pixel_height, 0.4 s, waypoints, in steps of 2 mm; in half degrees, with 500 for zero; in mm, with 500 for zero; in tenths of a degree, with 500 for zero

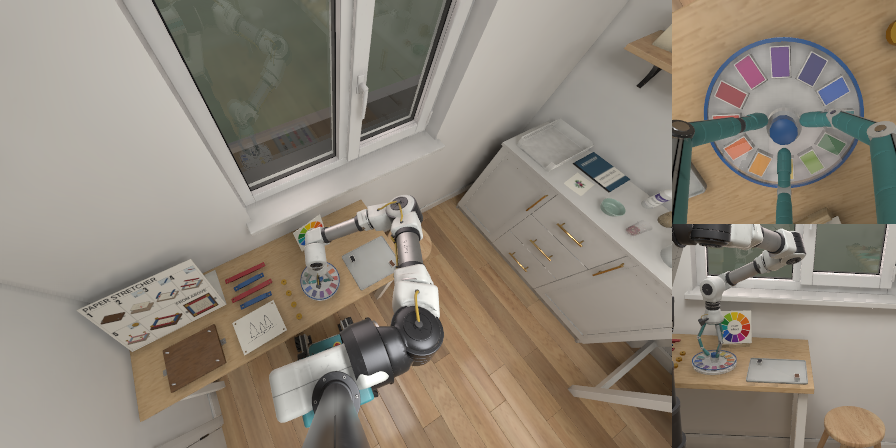R -80 1189 335, 0 100 0, -91 0 42, 39, tips 0 -26 199, 22 13 199, -22 13 200. Base. Camera 1995, 0 89 46, 100 0 0

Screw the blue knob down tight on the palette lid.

R319277403500500500486t500504500i492496500m507495500 B500500500
